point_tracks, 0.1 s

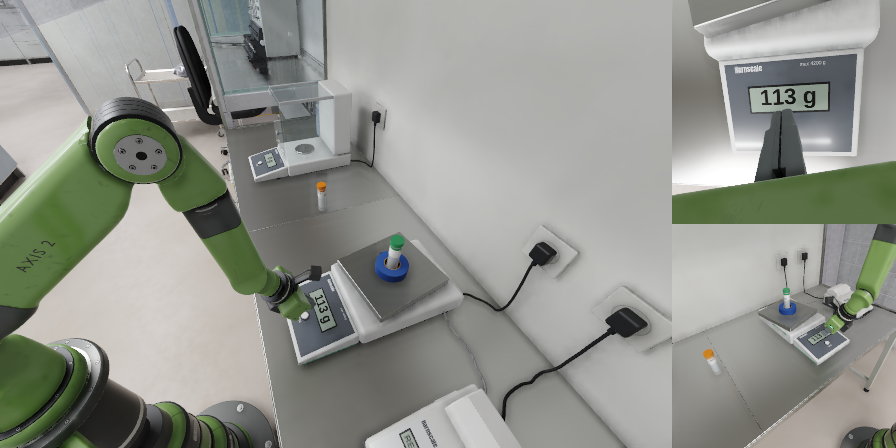R -57 198 665, 41 46 78, 52 58 -62, 0. Camera 669, 0 -73 -69
0: (284.3, 290.6, 0.571)
1: (309.8, 300.6, 0.671)
2: (313.7, 306.9, 0.658)

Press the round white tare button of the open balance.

0: (280.4, 297.9, 0.582)
1: (305.5, 307.0, 0.682)
2: (309.2, 313.3, 0.670)
